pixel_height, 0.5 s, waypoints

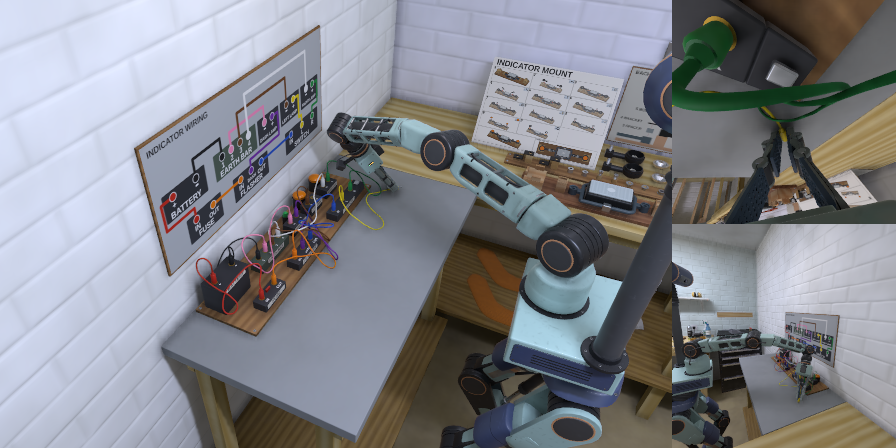R 176 985 1405, 57 81 17, -29 0 96, 11. Base. Camera 1009, 0 63 77, 100 0 0

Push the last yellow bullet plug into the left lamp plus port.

R412163113500500501489 B500500500
